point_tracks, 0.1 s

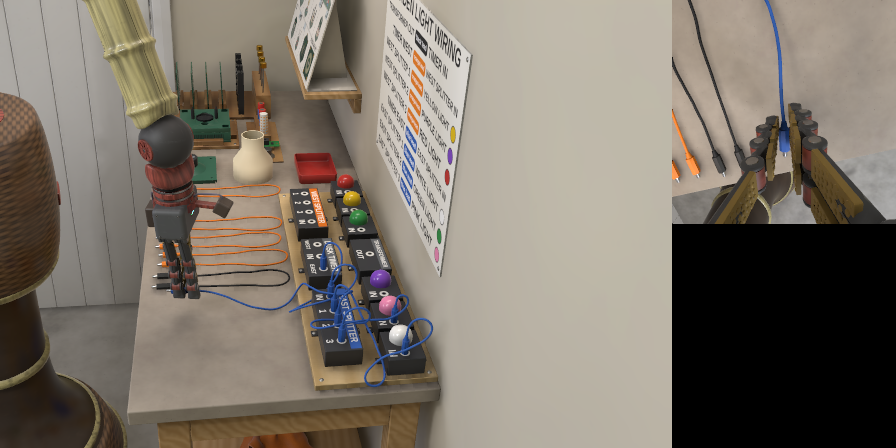R -256 105 1306, 1 84 55, -8 55 -83, 10. Base. Camera 831, 5 -86 -51
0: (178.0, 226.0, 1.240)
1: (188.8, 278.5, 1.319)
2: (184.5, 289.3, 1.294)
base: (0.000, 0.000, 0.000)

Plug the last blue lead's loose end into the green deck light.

0: (189.7, 201.2, 1.235)
1: (209.8, 250.9, 1.320)
2: (207.0, 261.3, 1.299)
